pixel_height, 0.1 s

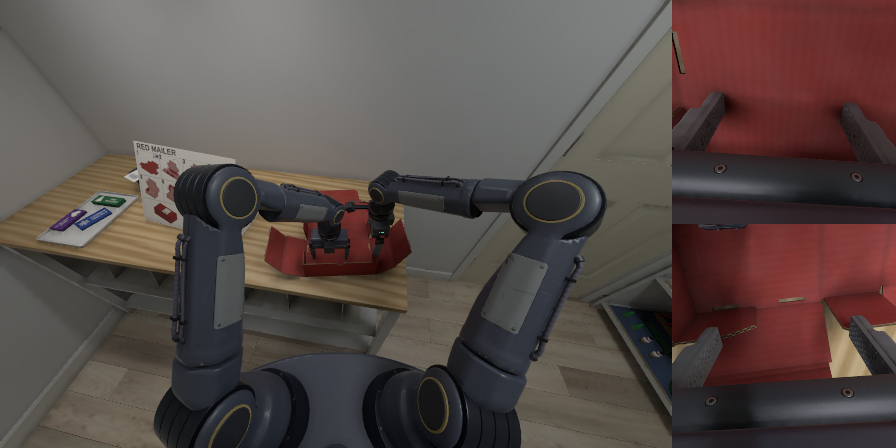R 124 582 462, 0 99 10, -4 -10 99, 110. L -20 654 433, 0 100 1, 100 0 0, 100. Base. Head 0 49. Camera 669, 0 75 66, 100 0 0

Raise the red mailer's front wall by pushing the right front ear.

R374227101493501499499 L329257000499500500501 B500500500
